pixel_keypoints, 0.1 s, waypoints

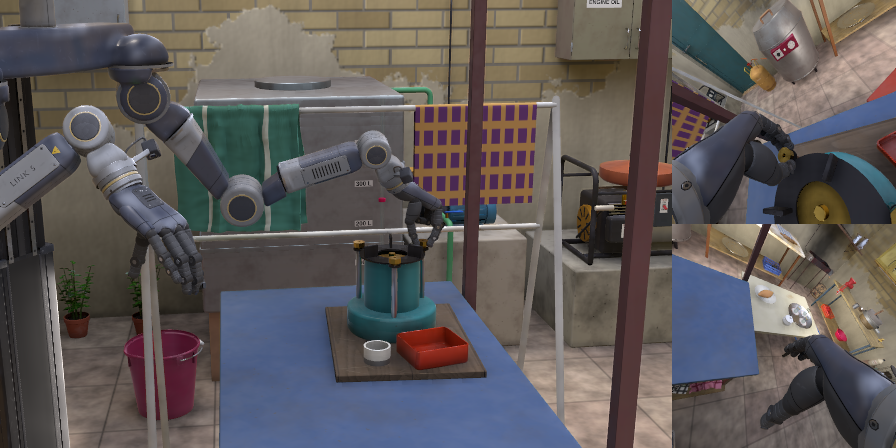R -250 77 1289, 0 97 26, 88 12 -46, 96, tips 15 -12 123, 21 106 124, 4 106 125, -13 107 122, -28 104 102. L 193 36 1933, 1 97 26, -93 10 -34, 16, tips 14 -29 124, 24 -57 126, 6 -63 126, -10 -40 61, -21 -40 55. Base. Camera 735, -1 -97 -26

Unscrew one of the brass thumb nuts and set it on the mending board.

R325458500298568500361586500 L587443500584525498587522501t502487496i498510496m499511495r500500497l500500498 B500500500
